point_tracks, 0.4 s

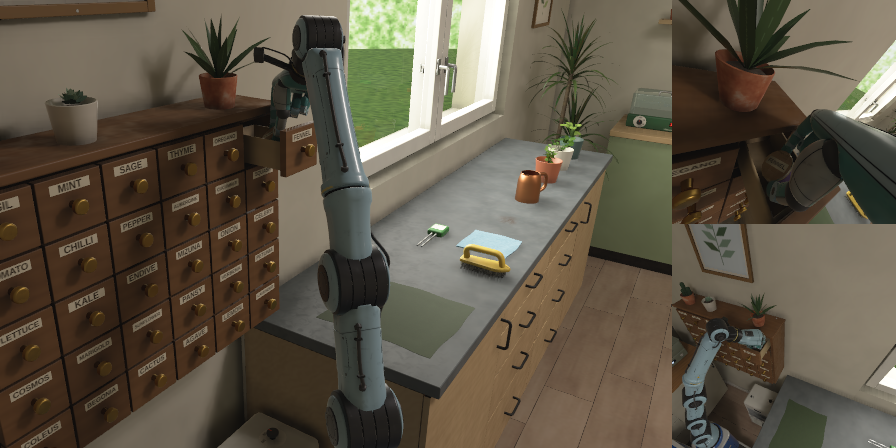R -128 -196 1285, -24 86 44, -19 -49 85, 29, tips 18 24 148, 18 87 149, 7 54 74, -12 51 67, -26 50 60. Camera 886, 3 -92 -39
0: (286.2, 75.8, 1.233)
1: (275.8, 134.8, 1.265)
2: (273.4, 126.7, 1.306)
3: (0.018, 0.024, 0.148)
4: (0.018, 0.087, 0.149)
5: (0.007, 0.054, 0.074)
6: (-0.012, 0.051, 0.067)
7: (-0.026, 0.050, 0.060)

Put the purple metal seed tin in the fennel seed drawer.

0: (282.9, 84.9, 1.249)
1: (276.1, 143.1, 1.279)
2: (273.4, 138.5, 1.308)
3: (0.019, 0.037, 0.145)
4: (0.019, 0.073, 0.146)
5: (0.007, 0.053, 0.075)
6: (-0.012, 0.051, 0.066)
